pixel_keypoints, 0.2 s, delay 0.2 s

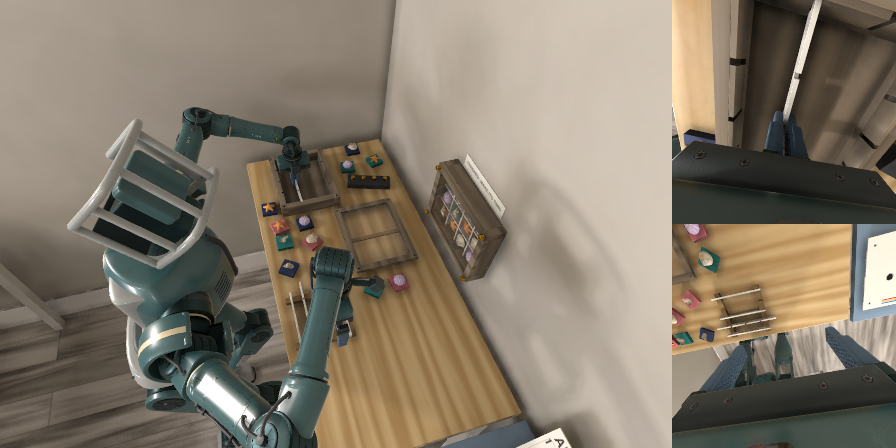R -4 203 935, 0 62 78, 28 75 -60, 110. L -152 -161 1593, 0 62 79, 96 -22 17, 5. Base. Camera 1180, 0 -62 -78

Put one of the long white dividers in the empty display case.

R497596500 L456402505461436504458437506 B500500500
